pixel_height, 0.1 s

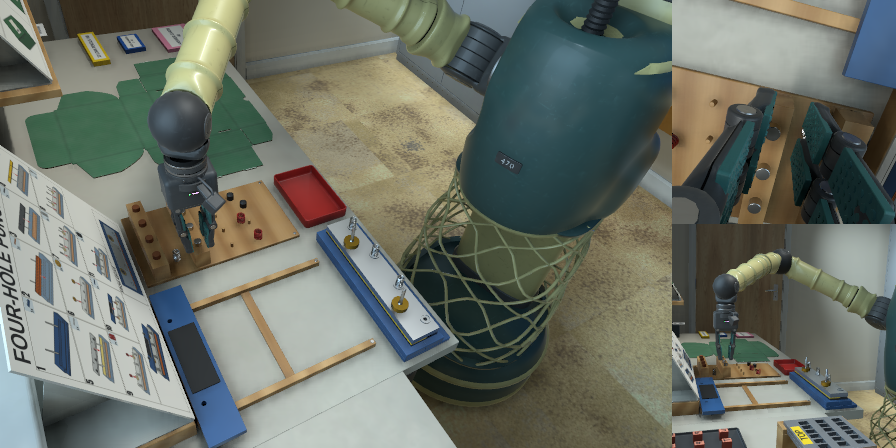R -176 663 617, 1 100 0, -89 1 -46, 24. Base. Camera 756, 8 70 71, 99 -11 0

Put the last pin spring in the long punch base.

R175233081500495501500 B500500500
